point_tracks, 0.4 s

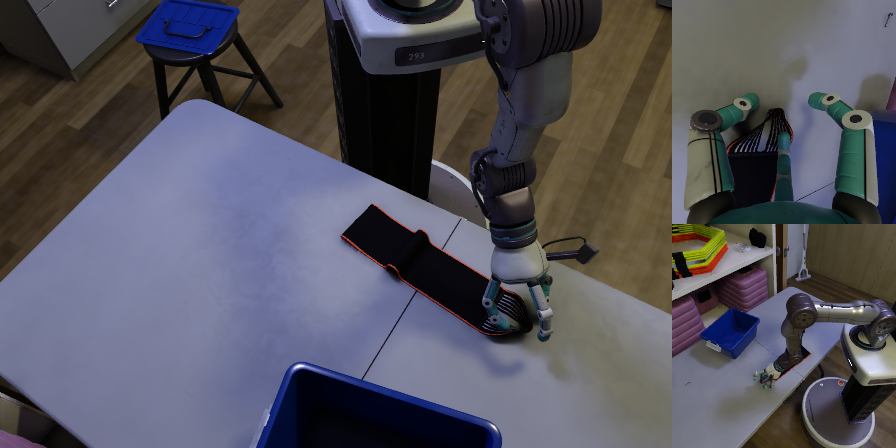R 273 137 794, 26 91 31, -73 40 -56, 55, tips 0 -35 123, 30 17 123, -30 17 123. Camera 799, -8 -52 -85
0: (514.9, 243.4, 0.757)
1: (542.5, 307.5, 0.815)
2: (513.6, 333.8, 0.773)
3: (0.000, -0.035, 0.123)
4: (0.030, 0.017, 0.123)
5: (-0.030, 0.017, 0.123)

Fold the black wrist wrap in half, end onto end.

0: (513.3, 246.7, 0.764)
1: (541.1, 309.8, 0.823)
2: (512.4, 336.1, 0.781)
4: (0.030, 0.018, 0.123)
5: (-0.030, 0.018, 0.123)
